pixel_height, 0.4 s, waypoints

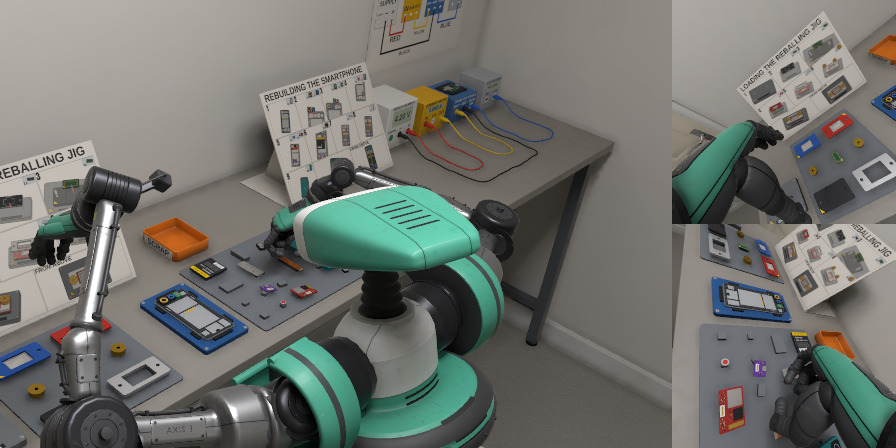R 21 994 1541, 5 100 -5, -99 4 -15, 9, tips 17 30 107, 18 64 108, 7 43 74, -10 40 66, -21 40 59. L -304 774 1101, 0 100 0, 76 0 -65, 96, tips 15 12 123, 21 -106 124, 4 -106 125, -13 -107 122, -28 -104 102. Base. Camera 1055, 6 50 86, 99 -12 0

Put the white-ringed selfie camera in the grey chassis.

R345254045504443507499t500500500i500500500m500500500r500500500l499500500 L079270281500500500500 B500500500
